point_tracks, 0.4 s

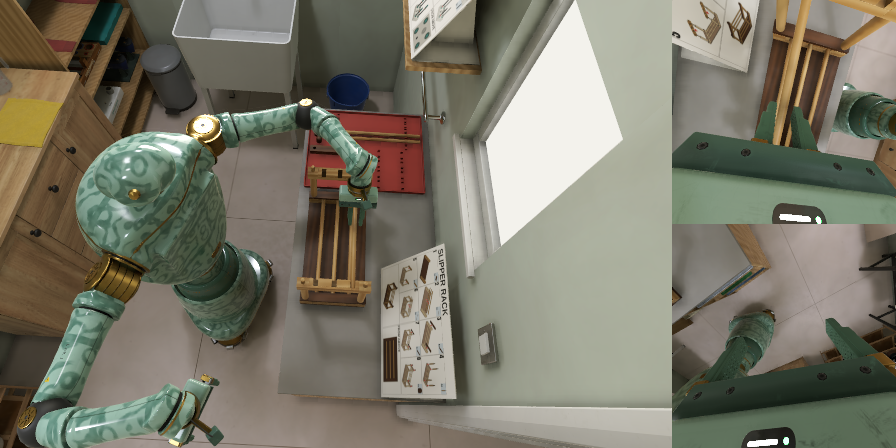R -311 428 878, -4 42 90, -35 84 -41, 110. L 60 -9 1182, -5 73 68, -100 -6 -1, 21. Base. Camera 1297, 3 -43 -90
0: (183.9, 408.8, 0.770)
1: (214.1, 379.4, 0.905)
2: (186.5, 438.1, 0.852)
10: (357.8, 189.4, 1.100)
11: (347.7, 219.6, 1.181)
12: (361.0, 220.4, 1.182)
base: (0.000, 0.000, 0.000)

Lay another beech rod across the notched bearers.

0: (183.9, 408.7, 0.770)
1: (214.1, 379.4, 0.905)
2: (186.5, 438.1, 0.852)
10: (359.1, 172.9, 1.088)
11: (350.7, 205.6, 1.167)
12: (364.1, 204.8, 1.170)
